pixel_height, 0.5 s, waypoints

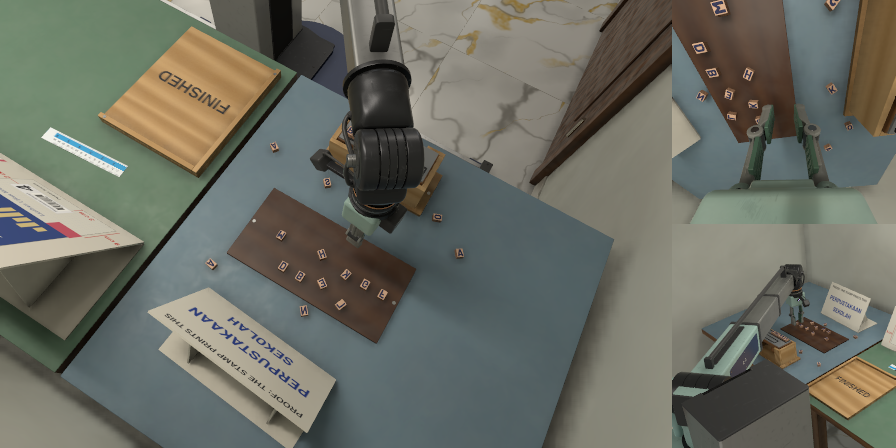R 90 659 257, 0 100 1, 61 -1 79, 26. Camera 743, 7 92 37, 100 -7 0

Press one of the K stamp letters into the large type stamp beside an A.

R343266043499511501500
